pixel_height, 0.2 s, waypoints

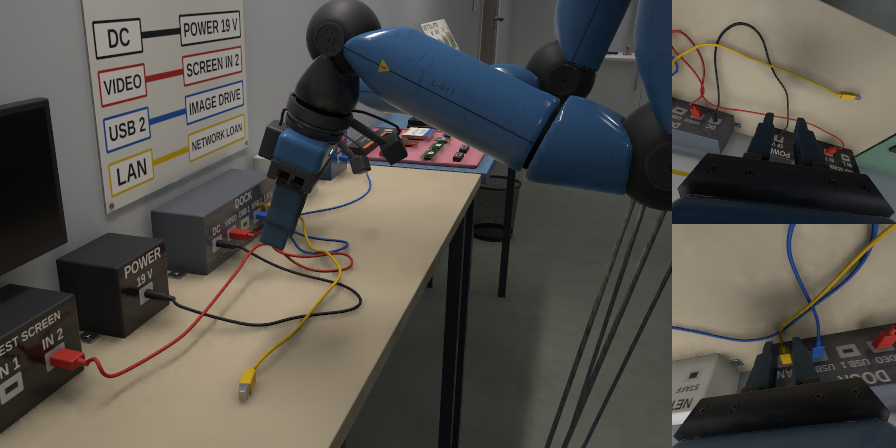R -83 345 1096, -40 91 13, -32 -1 -95, 25. L -64 259 737, -32 94 12, -19 6 -98, 30. Base. Camera 389, 0 33 95, 100 0 0

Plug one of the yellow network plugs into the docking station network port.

R288190070500500500499 L274235128504478494500 B500500500
